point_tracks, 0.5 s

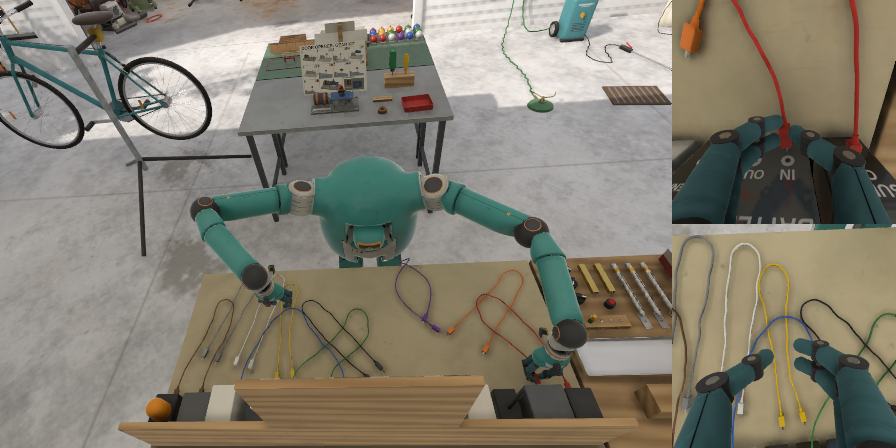R -189 261 1203, 16 48 86, 99 -8 -14, 22, tips 0 -20 146, 12 18 147, -12 19 147. L 585 441 1050, 3 73 69, 99 8 -12, 6, tips 0 13 145, 12 -9 146, -12 -10 147. Base. Camera 2038, -10 -67 -74
0: (266.9, 289.4, 1.100)
1: (272.5, 301.4, 1.206)
2: (284.4, 300.8, 1.200)
3: (0.000, -0.020, 0.146)
4: (0.012, 0.018, 0.147)
5: (-0.012, 0.019, 0.147)
10: (551.3, 354.5, 0.968)
11: (540.3, 374.7, 1.049)
12: (530.9, 373.5, 1.052)
13: (0.000, 0.013, 0.145)
14: (0.012, -0.009, 0.146)
15: (-0.012, -0.010, 0.147)
base: (0.000, 0.000, 0.000)

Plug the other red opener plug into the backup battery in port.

0: (267.0, 289.5, 1.099)
1: (272.5, 301.4, 1.206)
2: (284.5, 300.8, 1.200)
5: (-0.012, 0.019, 0.146)
10: (553.9, 360.8, 0.956)
11: (541.1, 379.5, 1.040)
12: (533.7, 378.6, 1.042)
13: (0.000, 0.000, 0.139)
14: (0.012, 0.002, 0.142)
15: (-0.012, 0.002, 0.142)
